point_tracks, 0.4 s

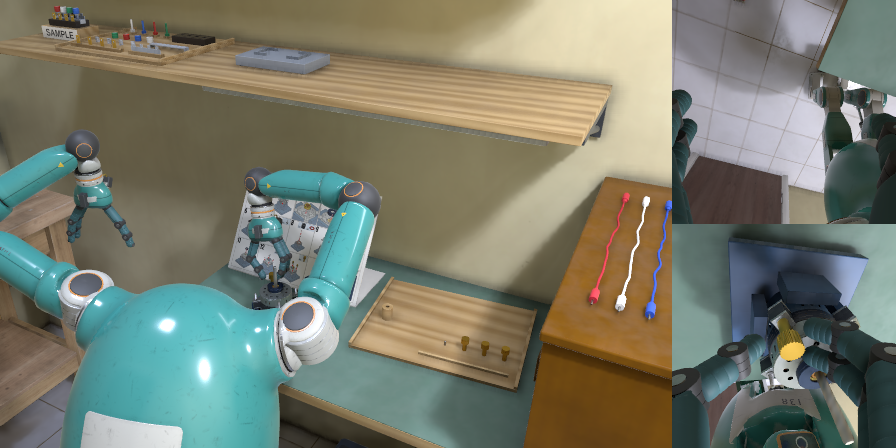R -165 125 1574, 10 98 19, 94 -3 -34, 27, tips 0 -23 146, 12 22 147, -12 21 146. L -563 34 1497, 0 89 46, 98 10 -20, 126, tips 0 75 145, 12 -74 147, -12 -74 147. Camera 1815, 0 -89 -46
0: (263.7, 226.1, 1.551)
1: (261.1, 272.6, 1.582)
2: (278.1, 272.5, 1.566)
3: (0.000, -0.023, 0.146)
4: (0.012, 0.022, 0.147)
5: (-0.012, 0.021, 0.146)
10: (91.2, 191.5, 1.441)
11: (128.0, 240.2, 1.482)
12: (73.1, 233.8, 1.511)
13: (0.000, 0.075, 0.145)
14: (0.012, -0.074, 0.147)
15: (-0.012, -0.074, 0.147)

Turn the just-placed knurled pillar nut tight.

0: (264.0, 226.3, 1.552)
1: (261.4, 272.8, 1.583)
2: (278.4, 272.7, 1.567)
3: (0.000, -0.023, 0.145)
10: (91.3, 191.5, 1.441)
11: (128.1, 240.2, 1.482)
12: (73.3, 233.8, 1.511)
